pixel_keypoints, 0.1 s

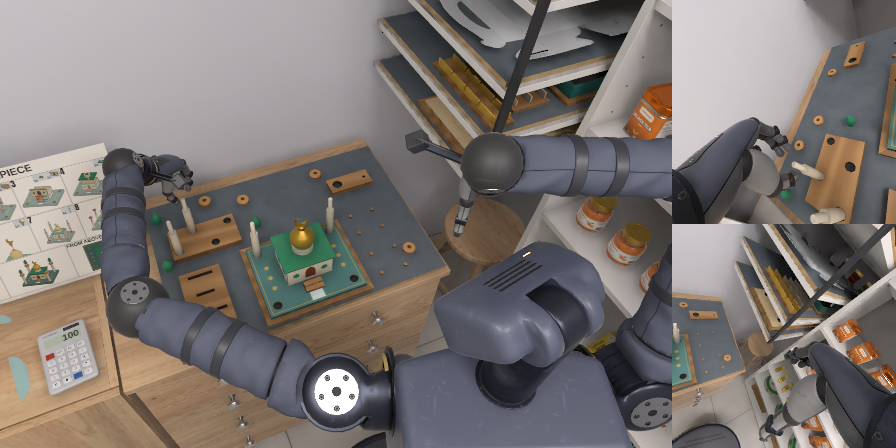R 219 -32 833, -2 61 79, 47 -69 55, 96, tips 15 -12 123, 21 106 124, 4 106 125, -13 107 122, -28 104 102. L -362 -73 1188, -1 58 82, -29 78 -56, 27, tips 15 -26 124, 24 -68 125, 7 -68 125, -10 -41 66, -22 -39 60. Base. Camera 1077, 2 -61 -79

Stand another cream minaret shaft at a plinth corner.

R652389500 L333407510340471508351445511t500500500i500500500m500500500r500500500l500500500 B500500500
